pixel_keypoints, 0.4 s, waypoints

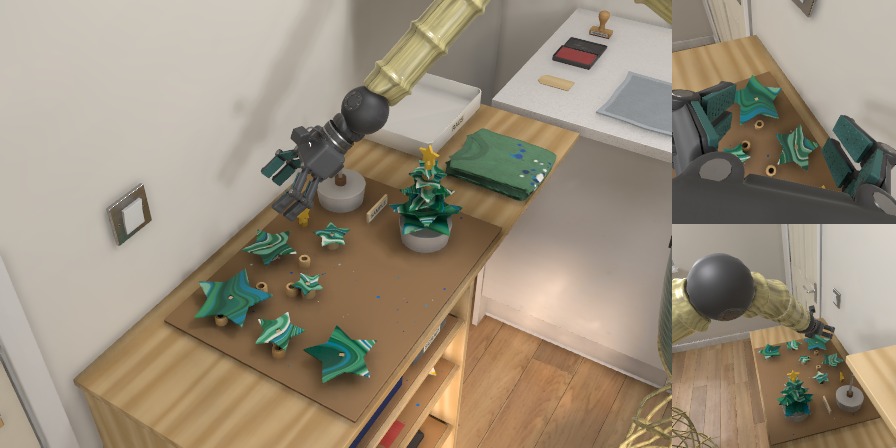R -111 -55 1507, -71 65 28, -23 -59 77, 106. Camera 1151, -3 -76 -65

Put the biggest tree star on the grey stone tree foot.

R434490528420595524384543510
